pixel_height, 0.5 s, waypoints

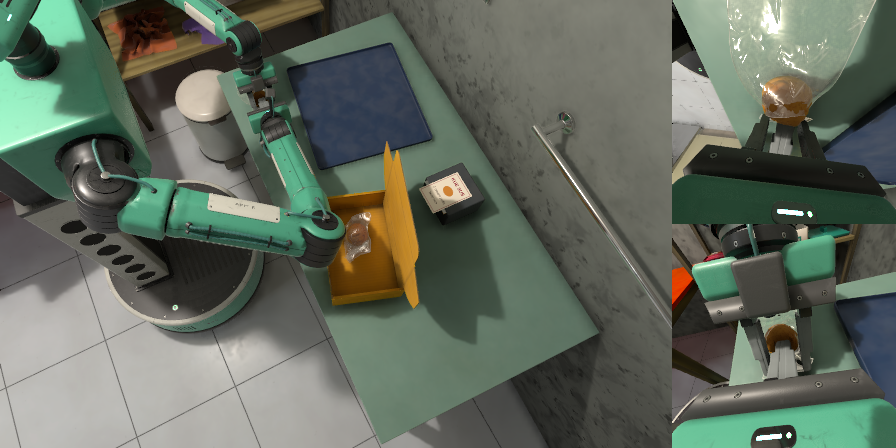R -215 1163 820, -31 46 83, 93 0 36, 0. L -210 1171 808, 16 90 -41, 93 0 36, 42. Base. Camera 1187, 0 93 36, 100 0 0

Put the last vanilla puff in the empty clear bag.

R261099025 L264107013495499498500 B500500500
